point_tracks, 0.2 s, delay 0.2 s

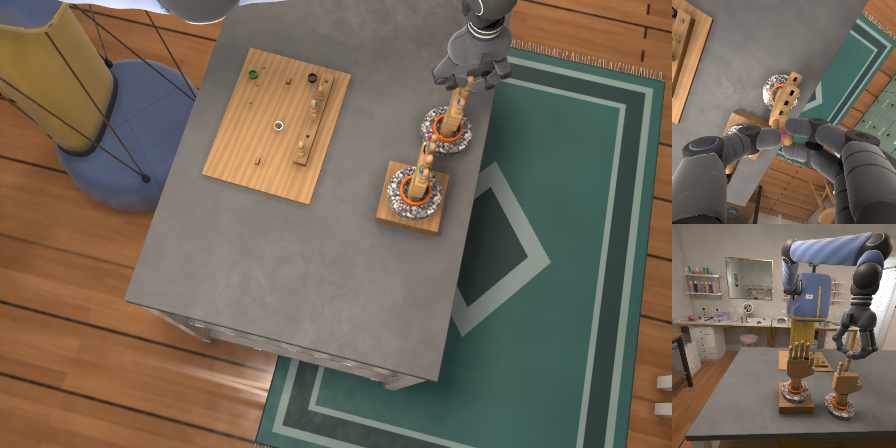R 262 -279 1212, 5 32 95, 98 -18 1, 1, tips 0 -14 158, 15 10 160, -15 9 160. Base. Camera 2147, 1 -29 -96
0: (477.5, 46.5, 1.098)
1: (462.0, 83.3, 1.211)
2: (472.4, 81.4, 1.212)
3: (0.000, -0.014, 0.158)
4: (0.015, 0.010, 0.160)
5: (-0.015, 0.009, 0.160)
base: (0.000, 0.000, 0.000)

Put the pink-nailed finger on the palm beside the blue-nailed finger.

0: (474.2, 50.7, 1.104)
1: (459.4, 85.6, 1.219)
2: (469.4, 84.1, 1.219)
3: (0.000, -0.011, 0.156)
4: (0.015, 0.006, 0.158)
5: (-0.015, 0.007, 0.159)
